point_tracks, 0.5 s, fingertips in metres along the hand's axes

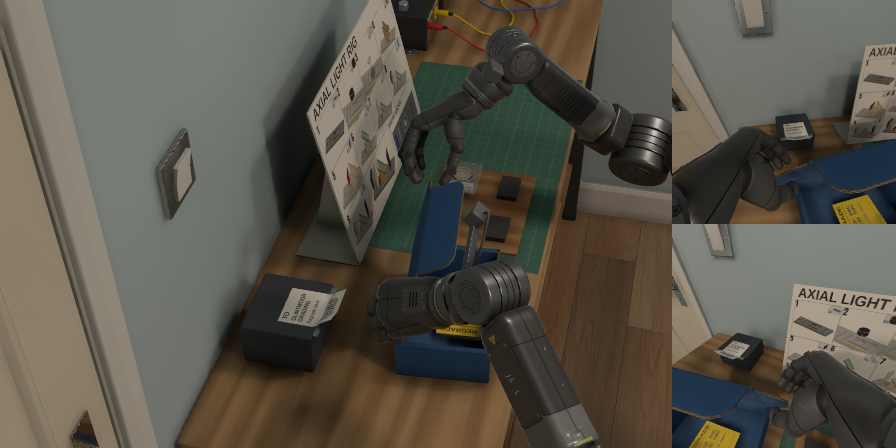R 144 -72 1702, -9 98 16, -97 -12 22, 28, tips 15 25 124, 21 69 125, 4 67 125, -12 67 122, -28 68 109. L 99 113 1511, 10 27 96, 99 3 -11, 24, tips 15 -27 125, 21 -66 125, 4 -67 125, -13 -67 122, -28 -67 109. Base. Camera 1257, -5 -75 -66
0: (437.4, 97.3, 1.683)
1: (444.7, 177.6, 1.696)
2: (414.0, 174.0, 1.707)
3 thumb: (0.015, 0.025, 0.124)
4 index: (0.021, 0.069, 0.125)
5 middle: (0.004, 0.067, 0.125)
6 ring: (-0.012, 0.067, 0.122)
7 little: (-0.028, 0.068, 0.109)
10: (404.3, 287.9, 1.396)
11: (424.0, 307.2, 1.508)
12: (391.4, 305.8, 1.513)
13 thumb: (0.015, -0.027, 0.125)
14 index: (0.021, -0.066, 0.125)
15 middle: (0.004, -0.067, 0.125)
16 ring: (-0.013, -0.067, 0.122)
17 little: (-0.028, -0.067, 0.109)
base: (0.000, 0.000, 0.000)

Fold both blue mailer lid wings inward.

0: (436.0, 109.4, 1.685)
1: (438.0, 188.8, 1.702)
2: (417.8, 186.4, 1.708)
3 thumb: (0.015, 0.034, 0.124)
4 index: (0.021, 0.061, 0.125)
5 middle: (0.004, 0.057, 0.125)
6 ring: (-0.012, 0.056, 0.122)
7 little: (-0.028, 0.058, 0.109)
10: (404.8, 289.0, 1.401)
11: (417.9, 307.9, 1.515)
12: (398.6, 307.1, 1.517)
13 thumb: (0.015, -0.037, 0.125)
14 index: (0.021, -0.057, 0.125)
15 middle: (0.004, -0.057, 0.125)
16 ring: (-0.013, -0.056, 0.122)
17 little: (-0.028, -0.059, 0.109)
